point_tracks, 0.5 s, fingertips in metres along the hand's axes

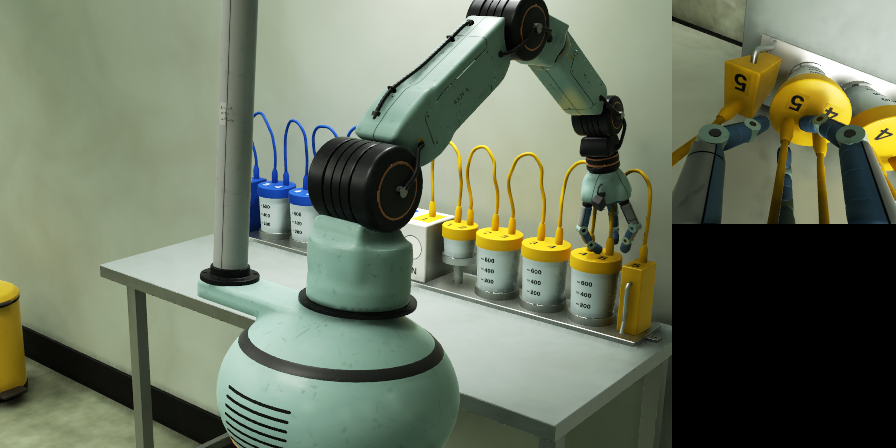R 525 36 1787, 20 93 32, -59 -15 79, 39, tips 0 -28 146, 24 14 147, -23 14 146. Base. Camera 676, 0 -96 -27
0: (604.3, 182.6, 1.748)
1: (624.0, 244.6, 1.763)
2: (598.4, 239.6, 1.810)
3 thumb: (0.000, -0.028, 0.146)
4 index: (0.024, 0.014, 0.147)
5 middle: (-0.023, 0.014, 0.146)
base: (0.000, 0.000, 0.000)

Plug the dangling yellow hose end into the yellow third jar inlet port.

0: (600.8, 157.6, 1.738)
1: (624.1, 222.3, 1.735)
2: (594.4, 214.9, 1.808)
3 thumb: (0.000, -0.040, 0.146)
4 index: (0.034, 0.019, 0.147)
5 middle: (-0.034, 0.020, 0.146)
